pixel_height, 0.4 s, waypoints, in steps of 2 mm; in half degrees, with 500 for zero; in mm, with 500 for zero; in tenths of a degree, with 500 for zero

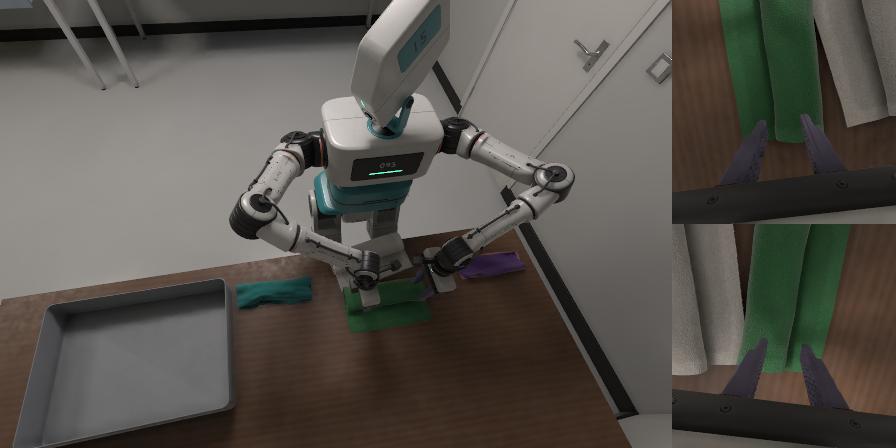R 155 1006 327, 12 99 -1, 20 -3 -98, 46. L 332 1006 364, -11 99 -5, -20 2 98, 46. Base. Camera 1888, 5 86 51, 100 -6 0

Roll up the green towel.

R362292438484500498500 L415283438484500495500 B500500500
